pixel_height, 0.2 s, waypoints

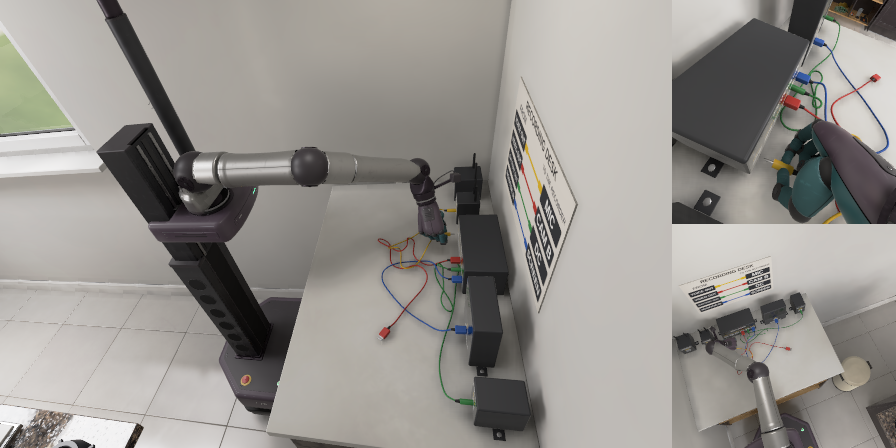R 194 879 822, 36 91 17, -16 25 -96, 0, tips 17 36 106, 19 55 108, 7 45 63, -10 43 56, -22 42 51. Base. Camera 911, -12 68 73, 98 18 0

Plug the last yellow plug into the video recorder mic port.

R446235032500500500500t503517490i504483488m500501499r500500500l500500500 B500500500
